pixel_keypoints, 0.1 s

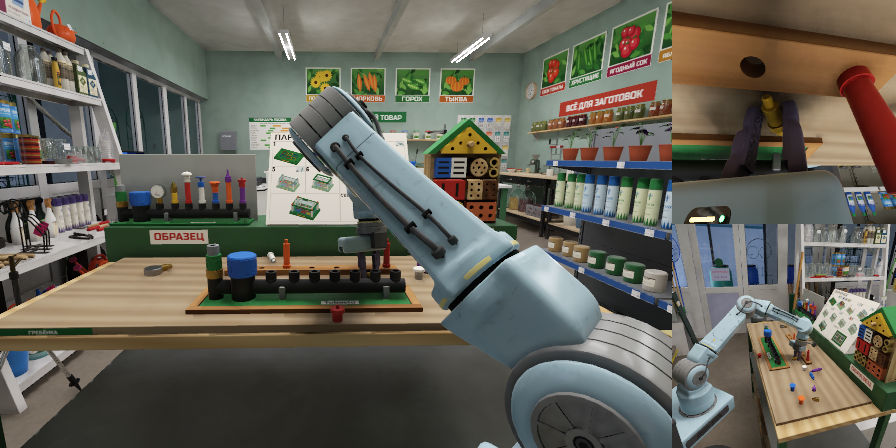R 87 112 816, 6 100 1, 93 -6 37, 22. Base. Camera 288, 0 -98 -18

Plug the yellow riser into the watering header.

R532494499528573499544570499 B500500500
